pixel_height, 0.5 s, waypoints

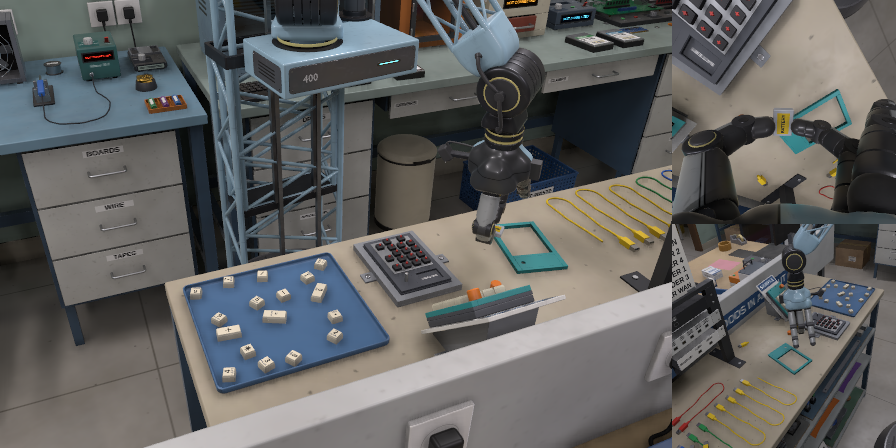R 280 609 932, 6 99 11, 44 -12 89, 18, tips 0 -23 157, 30 116 164, 0 19 160, -30 116 164. Camera 686, 1 55 84, 100 -1 0

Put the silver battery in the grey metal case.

R437252061500412500496t500501499i500503497m500498499r500503497
